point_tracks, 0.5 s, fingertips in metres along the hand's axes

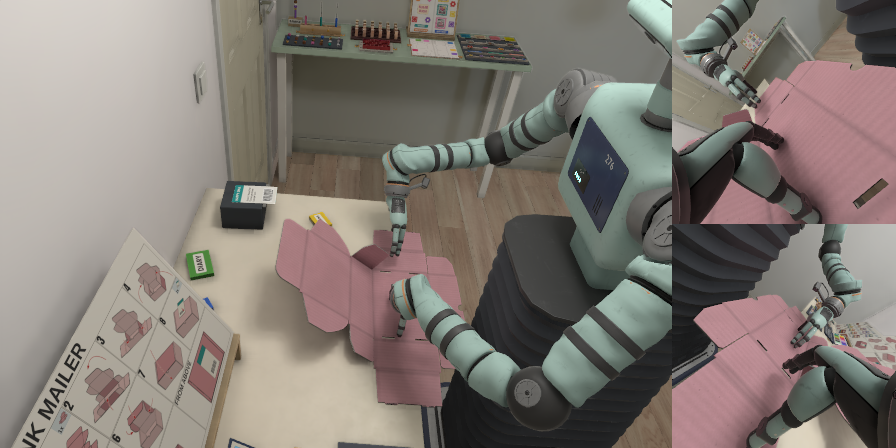R 151 43 1310, -11 79 60, -4 60 -80, 81, tips 13 -10 103, 18 86 105, 4 90 105. L 140 206 1161, -13 74 66, 1 67 -75, 81, tips 13 11 103, 18 -89 104, 4 -89 105. Base. Camera 907, 6 -76 -64
0: (402.6, 201.4, 1.238)
1: (392.7, 227.7, 1.350)
2: (394.9, 252.2, 1.269)
3 thumb: (0.013, -0.010, 0.103)
4 index: (0.018, 0.086, 0.105)
5 middle: (0.004, 0.090, 0.105)
10: (408.2, 278.2, 1.082)
11: (398.7, 331.6, 1.123)
12: (394.4, 296.4, 1.198)
13 thumb: (0.013, 0.011, 0.103)
14 index: (0.018, -0.089, 0.104)
15 middle: (0.004, -0.089, 0.105)
base: (0.000, 0.000, 0.000)

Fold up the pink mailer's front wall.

0: (463.2, 219.7, 1.224)
1: (432.2, 240.0, 1.330)
2: (436.3, 265.7, 1.250)
4 index: (0.019, 0.089, 0.104)
5 middle: (0.004, 0.089, 0.105)
10: (408.0, 280.4, 1.086)
11: (398.8, 333.8, 1.126)
12: (394.3, 298.8, 1.202)
13 thumb: (0.013, 0.008, 0.104)
15 middle: (0.003, -0.091, 0.105)
